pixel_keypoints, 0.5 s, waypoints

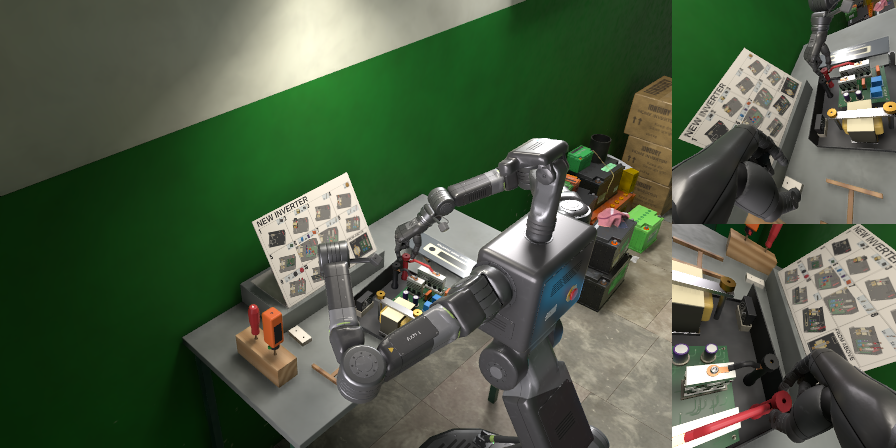R 231 107 2051, 0 82 57, -99 9 -12, 13, tips 15 27 124, 16 66 126, 7 45 63, -10 43 56, -22 42 51. L 11 174 1670, 0 82 58, 0 58 -82, 19, tips 15 -23 124, 15 -71 125, 6 -43 74, -10 -40 66, -22 -39 59. Base. Camera 1375, -1 -82 -57

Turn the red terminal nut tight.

R571502500572542506565552495t500496500i500503500m500499506r500500503l500500503 L503543500503604498503587502t500500500i500500500m500499500r500500500l500500501 B500500500
